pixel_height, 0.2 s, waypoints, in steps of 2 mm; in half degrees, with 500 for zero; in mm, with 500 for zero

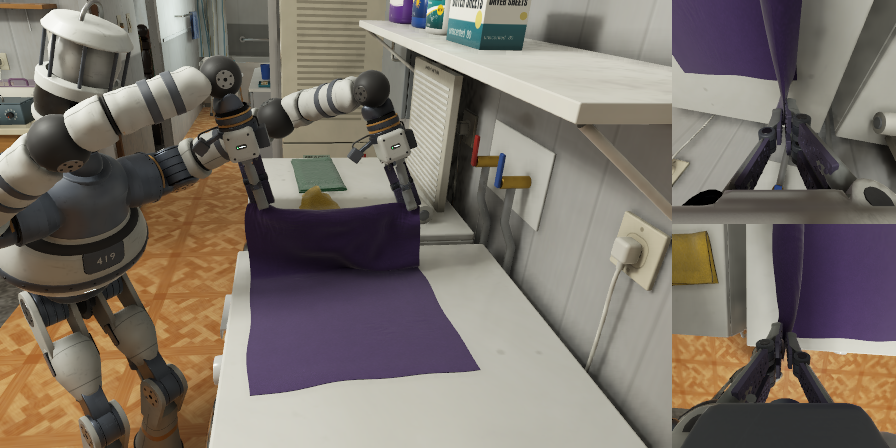R -132 356 826, 24 97 7, 17 3 -99, 5. L 157 374 873, 37 92 -15, -12 21 97, 2. Camera 1375, 1 44 90, 100 -3 0

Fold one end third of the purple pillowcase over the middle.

R261205495505499508495 L403207485504501515498
